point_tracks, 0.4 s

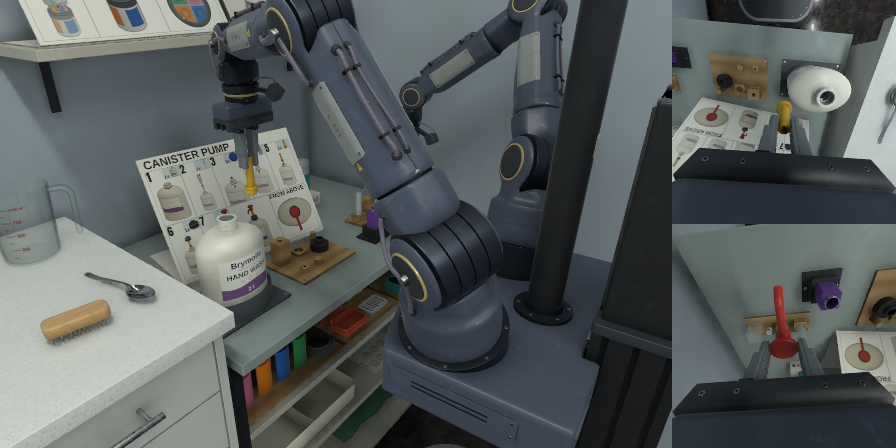R 145 -148 1309, -23 77 60, -65 34 -68, 36. L -175 -127 965, 2 90 44, -64 35 -68, 15. Base. Camera 599, -2 -90 -43
0: (402.3, 129.6, 1.237)
1: (394.4, 165.8, 1.328)
2: (382.5, 171.4, 1.290)
10: (241.1, 99.3, 0.912)
11: (240.8, 162.1, 0.953)
12: (254.1, 157.6, 0.977)
base: (0.000, 0.000, 0.000)

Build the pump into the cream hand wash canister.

0: (402.2, 129.5, 1.236)
1: (390.6, 167.5, 1.316)
2: (386.3, 169.5, 1.302)
10: (212.8, 111.1, 0.852)
11: (214.1, 177.6, 0.893)
12: (227.4, 173.0, 0.914)
base: (0.000, 0.000, -0.001)
